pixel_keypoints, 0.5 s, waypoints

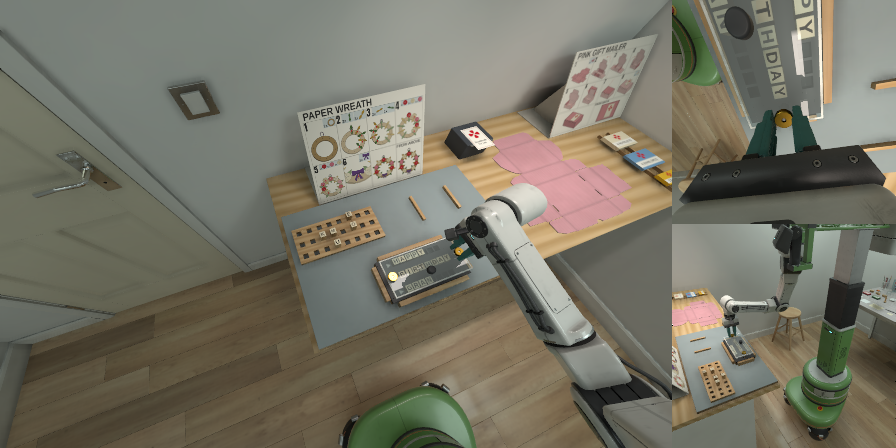R 350 76 633, 0 49 87, -34 -82 46, 25. Base. Head -20 61. Camera 670, 0 -49 -87

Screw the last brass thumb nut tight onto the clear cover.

R646508500629555490615522509 B500500500 E501500
